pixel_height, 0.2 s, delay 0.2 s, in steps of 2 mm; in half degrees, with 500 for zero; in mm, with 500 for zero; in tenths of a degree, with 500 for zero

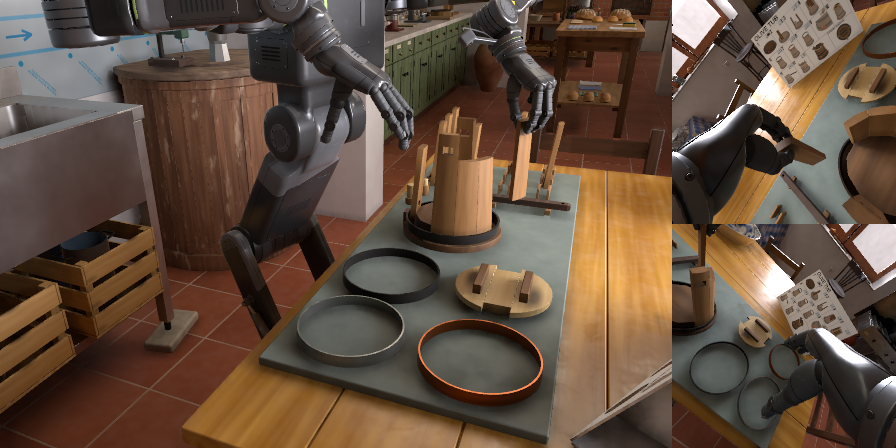R 38 222 809, 0 100 0, 98 0 -21, 96, tips 15 -12 123, 21 106 124, 4 106 125, -13 107 122, -28 104 102. L 369 281 1086, 2 100 -3, -60 4 80, 9, tips 15 -34 124, 24 -58 125, 6 -58 125, -10 -43 56, -22 -42 51. Base. Camera 1315, -1 41 91, 100 2 0

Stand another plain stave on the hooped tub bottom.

R364136546 L523133513500464500491t501488496i499507498m499506497r500501500l501501500 B500500500
